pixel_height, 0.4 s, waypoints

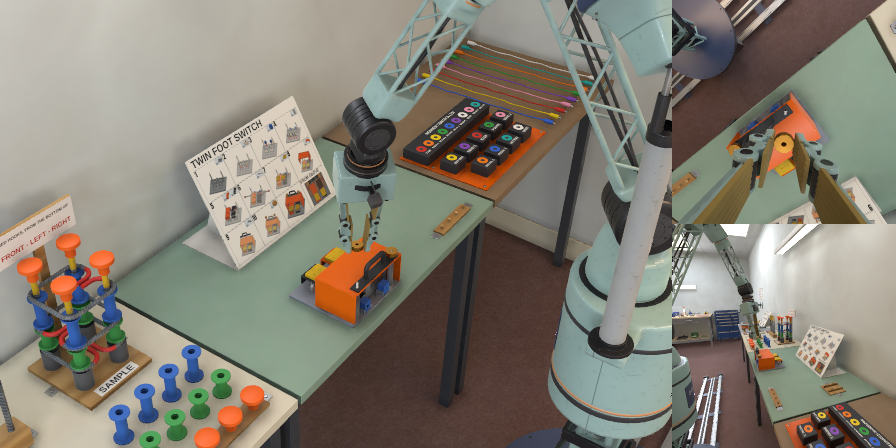R 60 1216 1601, -4 98 20, -99 -1 -15, 28. Base. Camera 1443, 1 59 81, 100 -1 0

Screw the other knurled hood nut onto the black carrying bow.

R357266161500493499472 B500500500
